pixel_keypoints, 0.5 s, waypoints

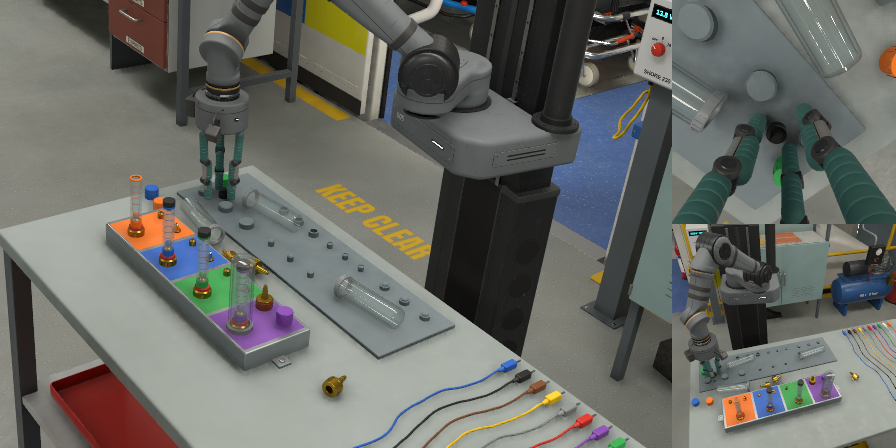R -227 -68 2016, -8 87 49, -79 24 -56, 36. Base. Camera 990, 9 -86 -50

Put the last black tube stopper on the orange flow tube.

R385366501391446499374452503 B500500500
